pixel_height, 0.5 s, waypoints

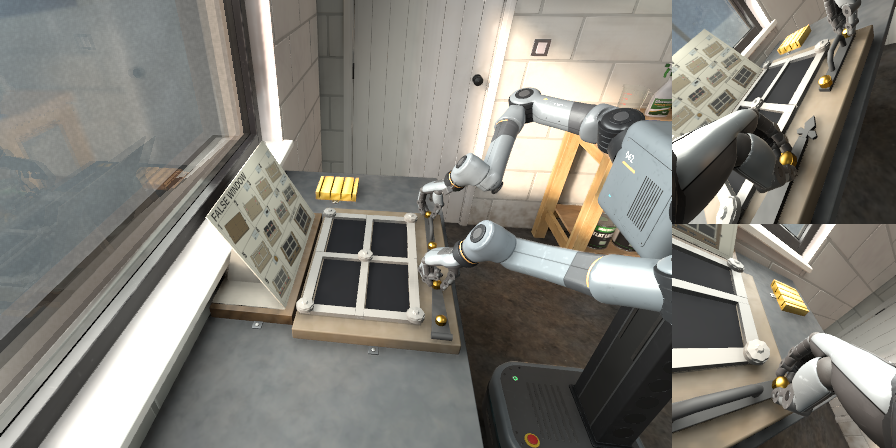R 296 690 1057, -1 100 0, -62 0 78, 16, tips 17 31 123, 25 63 124, 6 64 124, -13 41 58. L 255 691 732, 0 100 -1, 74 0 -67, 16, tips 17 -30 123, 25 -64 124, 6 -62 124, -13 -41 57. Base. Camera 718, -1 57 82, 100 1 0

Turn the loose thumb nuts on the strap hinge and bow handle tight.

R428211028501531499485t501519493i499491497m500489496r500501499 L437281026500531500485t502481494i499510497m500509496r500500500 B500500500
